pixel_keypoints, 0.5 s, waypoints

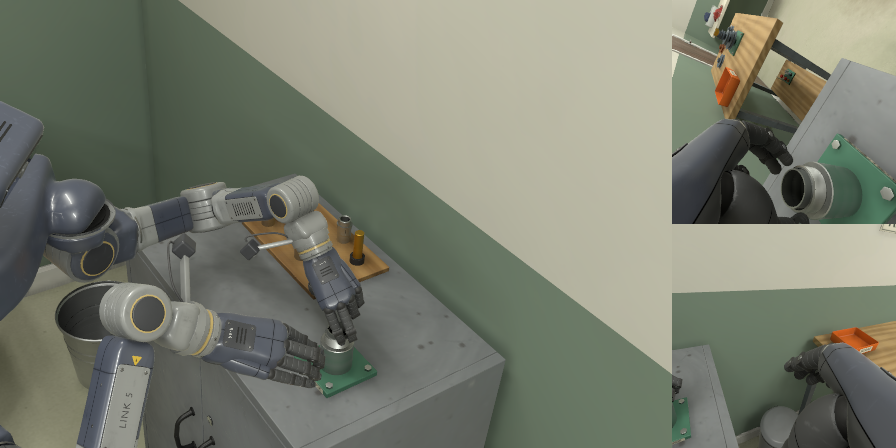R -83 178 1132, 19 43 88, 98 0 -21, 96, tips 15 -12 123, 21 106 124, 4 106 125, -13 107 122, -28 104 102. L 4 177 1445, 23 72 65, -37 -55 75, 47, tips 15 -16 124, 24 -78 125, 6 -78 125, -10 -41 63, -22 -39 56. Base. Camera 1079, 6 -82 -58

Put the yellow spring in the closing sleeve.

R415650500399690500480694500 L483544506491600504506632507t500499501i500502500m500501501r500500502l501500503 B500500500
